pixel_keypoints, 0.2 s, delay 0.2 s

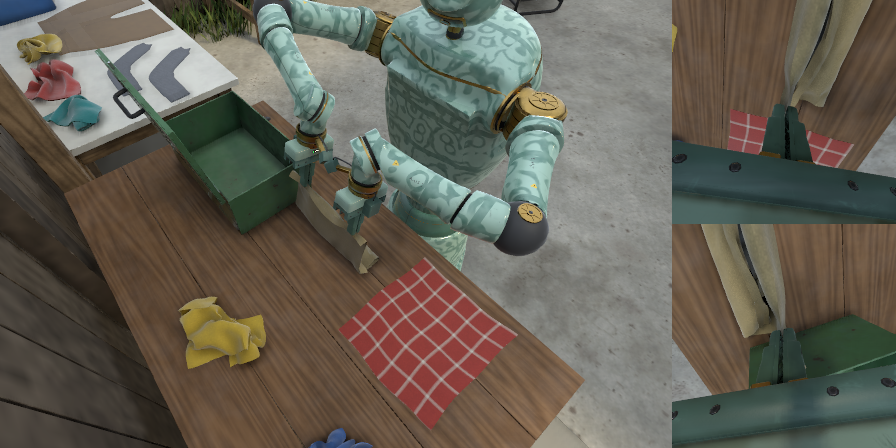R -76 -111 949, -14 68 72, -77 38 -51, 2. L 41 9 861, -13 69 72, 77 -39 51, 2. Base. Camera 863, -2 -59 -81

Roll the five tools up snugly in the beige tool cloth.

R473373498472431496467434500 L526444497519502496514505500 B500500500
